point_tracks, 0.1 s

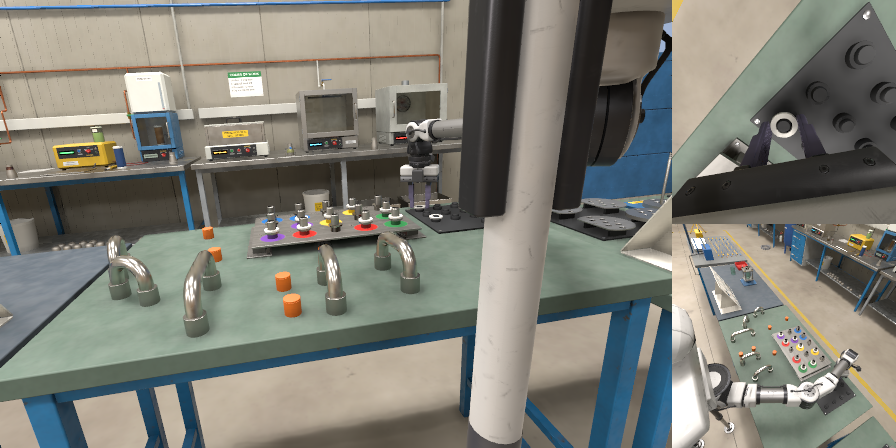R 264 -63 1147, 7 95 29, 93 5 -37, 36. Base. Camera 313, -6 -96 -29
0: (418.7, 164.9, 1.113)
1: (409.8, 202.7, 1.158)
2: (427.8, 203.2, 1.137)
base: (0.000, 0.000, 0.000)

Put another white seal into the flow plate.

0: (418.7, 164.8, 1.113)
1: (411.6, 202.7, 1.155)
2: (425.9, 203.1, 1.139)
